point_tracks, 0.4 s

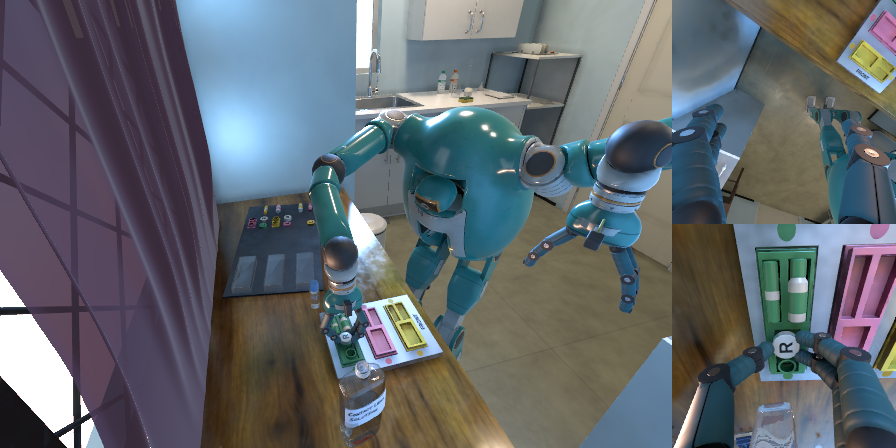R 21 269 780, 5 89 45, 96 -17 23, 22, tips 0 -19 145, 12 20 146, -12 19 146. L 418 95 565, 2 85 53, -68 -37 63, 126, tips 0 75 145, 12 -74 147, -12 -74 147. Base. Camera 689, -2 -85 -53
0: (341.8, 295.6, 0.725)
1: (335.6, 337.1, 0.775)
2: (352.2, 332.8, 0.784)
3: (0.000, -0.019, 0.145)
4: (0.012, 0.020, 0.146)
5: (-0.012, 0.019, 0.146)
10: (603.6, 218.4, 0.502)
11: (530.5, 258.9, 0.611)
12: (627.3, 299.3, 0.519)
13: (0.000, 0.075, 0.145)
14: (0.012, -0.074, 0.147)
15: (-0.012, -0.074, 0.147)
base: (0.000, 0.000, 0.000)

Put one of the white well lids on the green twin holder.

0: (343.7, 300.7, 0.717)
1: (338.9, 337.8, 0.778)
2: (349.7, 334.9, 0.784)
3: (0.000, -0.011, 0.142)
4: (0.012, 0.012, 0.143)
5: (-0.012, 0.013, 0.145)
10: (603.7, 218.5, 0.502)
11: (530.5, 258.9, 0.611)
12: (627.2, 299.4, 0.519)
